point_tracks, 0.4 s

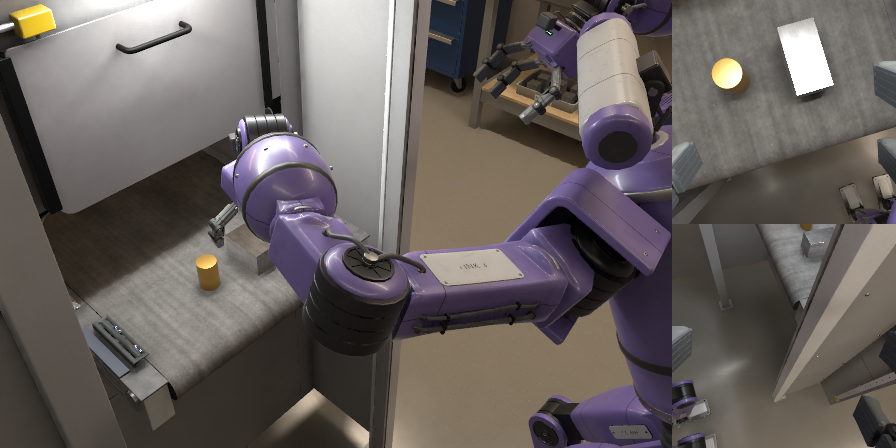R 303 -219 1192, -69 69 24, -30 -57 76, 128. L -149 -2 1147, -19 48 86, 75 -50 44, 128. Camera 904, -1 -77 -64
0: (552.2, 52.8, 1.162)
1: (522.8, 120.9, 1.136)
2: (482.2, 85.4, 1.248)
10: (256.0, 185.5, 1.044)
11: (283.0, 201.4, 1.180)
12: (214.9, 243.3, 1.114)

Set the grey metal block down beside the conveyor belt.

0: (552.3, 52.7, 1.163)
1: (523.1, 120.7, 1.135)
2: (482.4, 85.4, 1.248)
10: (261.3, 190.7, 1.135)
11: (280.1, 208.7, 1.272)
12: (219.7, 246.7, 1.193)
